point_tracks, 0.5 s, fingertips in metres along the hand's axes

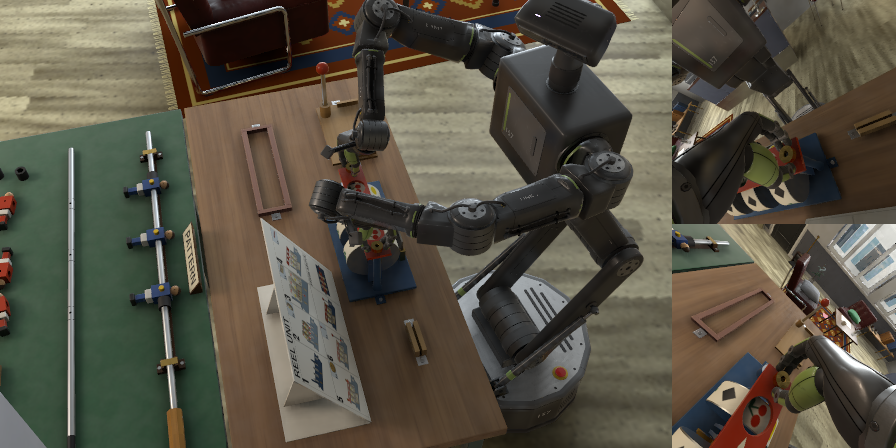R 35 -142 1879, 5 62 78, -38 -71 59, 24, tips 14 26 124, 23 64 125, 6 66 126, -10 43 56, -22 42 51. L 91 48 1718, 3 63 78, -92 32 -22, 24, tips 13 -27 124, 24 -66 125, 6 -66 125, -10 -43 56, -22 -42 51. Base. Camera 2392, -4 -63 -77
0: (347.6, 130.7, 1.786)
1: (352.8, 171.6, 1.866)
2: (345.8, 159.7, 1.892)
3 thumb: (0.014, 0.026, 0.124)
4 index: (0.023, 0.064, 0.125)
5 middle: (0.006, 0.066, 0.126)
6 ring: (-0.010, 0.043, 0.056)
7 little: (-0.022, 0.042, 0.051)
10: (375.9, 210.1, 1.625)
11: (366.5, 247.4, 1.714)
12: (384.3, 241.1, 1.723)
13 thumb: (0.013, -0.027, 0.124)
14 index: (0.024, -0.066, 0.125)
15 middle: (0.006, -0.066, 0.125)
16 ring: (-0.010, -0.043, 0.056)
17 little: (-0.022, -0.042, 0.051)
base: (0.000, 0.000, 0.000)

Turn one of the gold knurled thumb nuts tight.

0: (348.3, 130.6, 1.786)
1: (361.1, 166.3, 1.876)
2: (338.5, 164.7, 1.883)
3 thumb: (0.015, 0.021, 0.124)
4 index: (0.024, 0.072, 0.125)
5 middle: (0.006, 0.073, 0.126)
6 ring: (-0.010, 0.042, 0.063)
7 little: (-0.021, 0.040, 0.057)
10: (376.8, 210.5, 1.623)
11: (374.9, 254.7, 1.699)
12: (378.3, 234.7, 1.734)
13 thumb: (0.014, -0.021, 0.124)
14 index: (0.024, -0.073, 0.125)
15 middle: (0.006, -0.073, 0.126)
16 ring: (-0.010, -0.041, 0.063)
17 little: (-0.021, -0.040, 0.057)
